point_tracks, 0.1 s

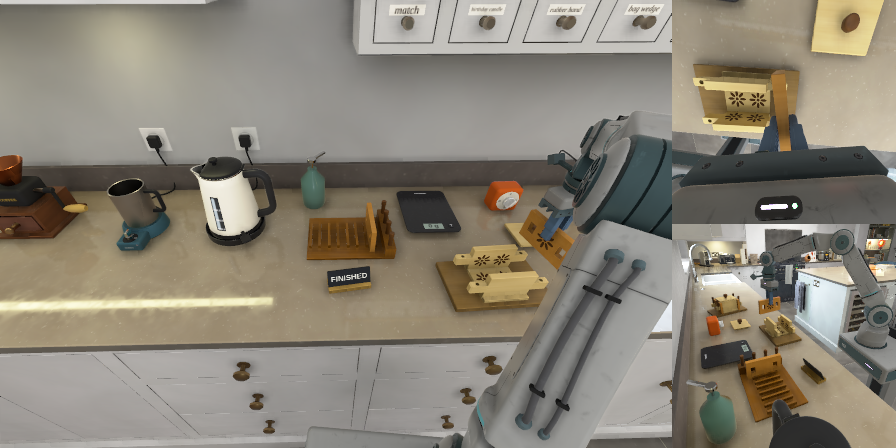R 494 22 673, 0 76 66, 97 -15 17, 14. Base. Camera 623, 0 -76 -65
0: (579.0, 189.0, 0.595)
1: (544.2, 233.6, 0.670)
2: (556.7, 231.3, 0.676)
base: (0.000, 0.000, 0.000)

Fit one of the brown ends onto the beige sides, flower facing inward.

0: (579.1, 208.1, 0.617)
1: (547.4, 248.3, 0.695)
2: (555.5, 247.7, 0.697)
